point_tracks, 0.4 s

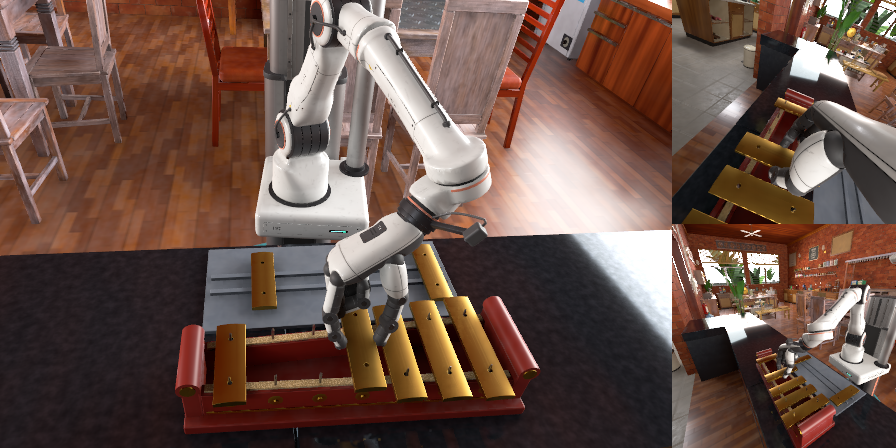R 38 172 744, -3 93 36, -99 3 -16, 23, tips 23 36 177, 23 97 178, 9 64 89, -15 61 79, -31 59 72. Base. Camera 711, 8 -78 -62
0: (363.6, 264.4, 0.701)
1: (372.9, 333.6, 0.748)
2: (345.8, 335.3, 0.741)
3: (0.023, 0.036, 0.177)
4: (0.023, 0.097, 0.178)
5: (0.009, 0.064, 0.089)
6: (-0.015, 0.061, 0.079)
7: (-0.031, 0.059, 0.072)
base: (0.000, 0.000, 0.000)

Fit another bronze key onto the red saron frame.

0: (362.1, 271.6, 0.712)
1: (366.8, 339.8, 0.757)
2: (349.4, 340.9, 0.753)
3: (0.026, 0.069, 0.166)
4: (0.027, 0.064, 0.167)
6: (-0.015, 0.062, 0.079)
7: (-0.030, 0.059, 0.073)
